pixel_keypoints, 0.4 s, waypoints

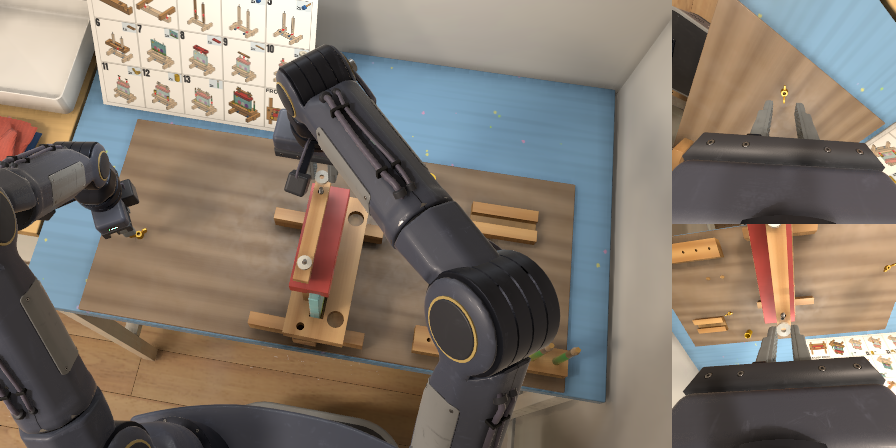R -19 -74 934, 1 35 94, -98 -17 8, 19. L -365 -6 1154, 1 35 94, -35 -88 33, 30. Base. Camera 1166, -1 -35 -94

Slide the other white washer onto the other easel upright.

R484362499493425500479421498 L267454500 B500500500
